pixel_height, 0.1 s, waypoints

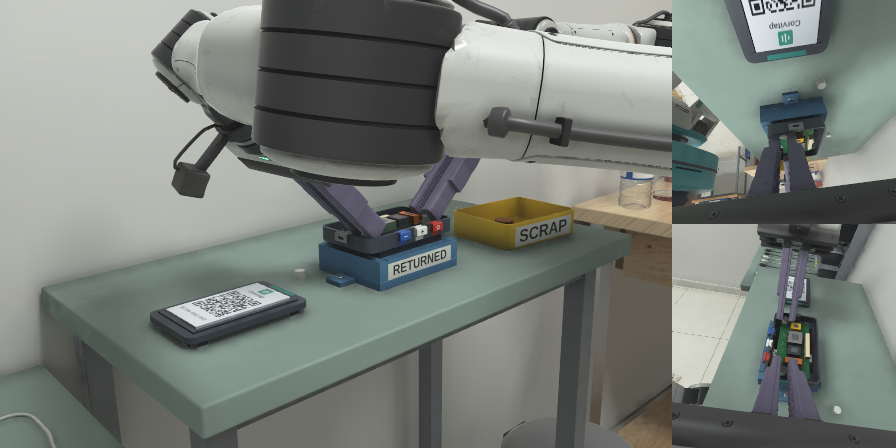R 102 190 781, -55 70 -46, -65 -1 76, 11. L 25 191 709, 54 70 47, -65 -1 76, 11. Base. Camera 257, -1 26 97, 100 3 0

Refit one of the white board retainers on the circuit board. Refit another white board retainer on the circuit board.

R426212058500500498489 L364231057498501500489 B500500500
